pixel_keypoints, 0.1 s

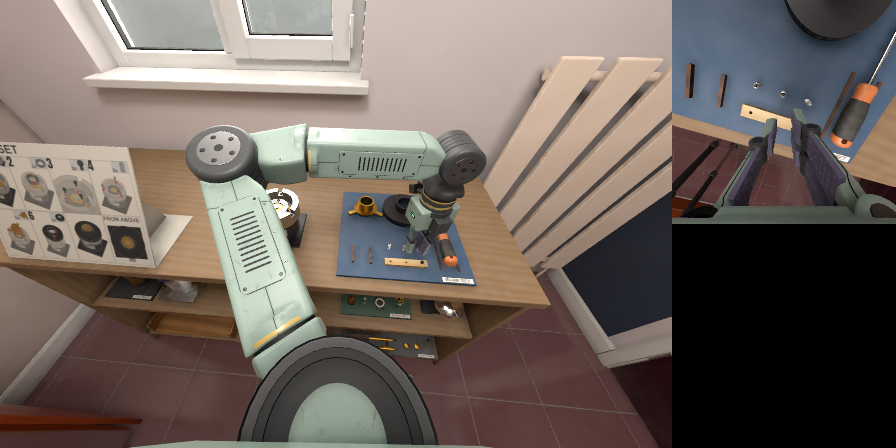R 197 54 554, -1 67 75, 97 -17 16, 18. Base. Camera 521, 0 -67 -74

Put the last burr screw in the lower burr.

R602491511579542509592538509 B500500500
